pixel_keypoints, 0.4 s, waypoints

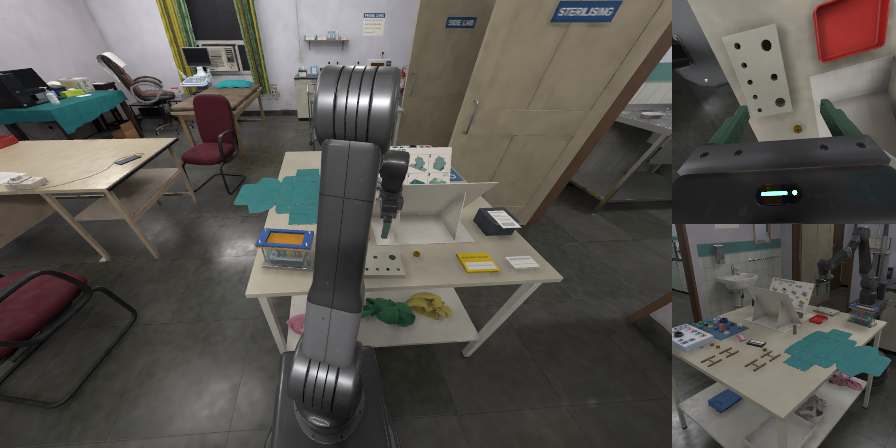R 167 3 779, -1 76 65, 12 -64 76, 96. Base. Head -4 40. Camera 674, 0 -76 -64

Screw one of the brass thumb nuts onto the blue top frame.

R592456514585517514581485512 B500500500 E501500
